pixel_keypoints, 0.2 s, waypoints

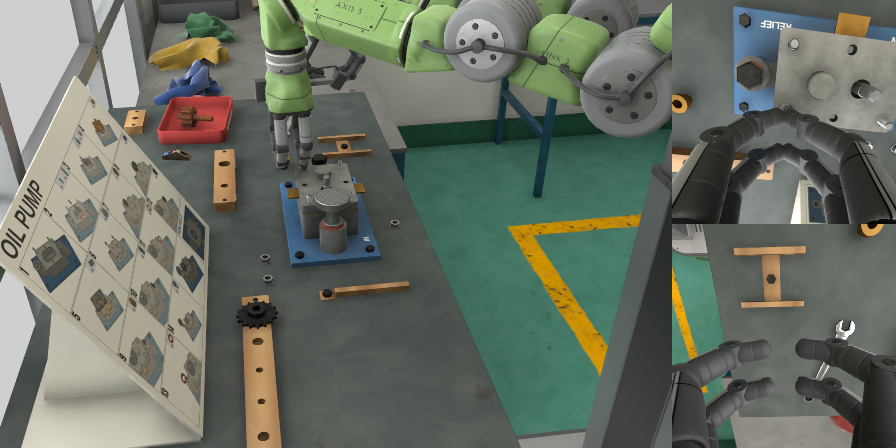R -11 -272 1339, 1 84 54, -99 9 -11, 18, tips 18 -17 131, 18 17 130, -18 17 130, -18 -17 130. L -70 -104 1114, 2 84 54, 22 52 -82, 0, tips 18 6 146, 18 -7 147, -18 -5 146, -18 4 146. Base. Camera 606, -2 -84 -54

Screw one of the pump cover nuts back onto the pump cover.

R492192500504285500483287500t500500500i500499500m500500500r500500500 L452292509453402508458395508t500477487i500532480m500530481r500470480 B500500500
